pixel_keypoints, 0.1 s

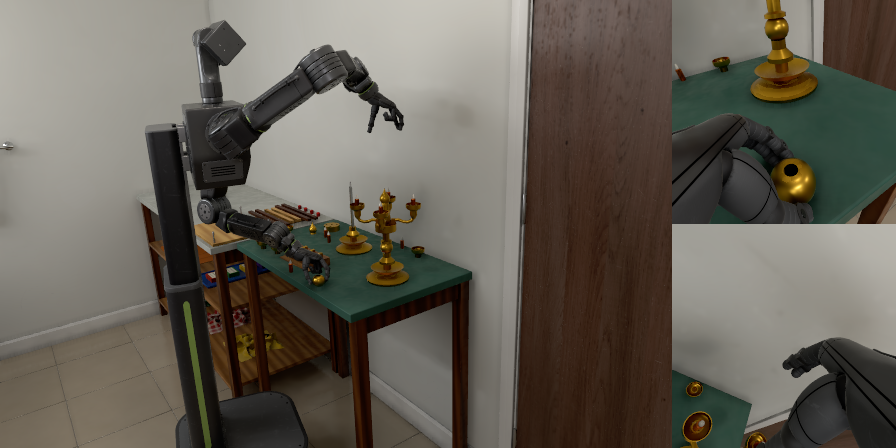R 153 -300 1677, 6 95 29, 95 -14 28, 81, tips 13 -11 103, 20 89 104, 5 90 105, -8 34 56, -18 33 50. L -58 180 1737, 26 94 -24, -92 17 -35, 39, tips 13 -13 105, 20 -65 106, 6 -64 105, -8 -34 55, -18 -33 50. Base. Camera 695, -6 -95 -29

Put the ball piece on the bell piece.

R546298500532358500562354500t500500500i500500500m500500500r500500500l500500500 L472529500476583502487579498t501487498i499507499m499506498r500500498l501500499 B500500500
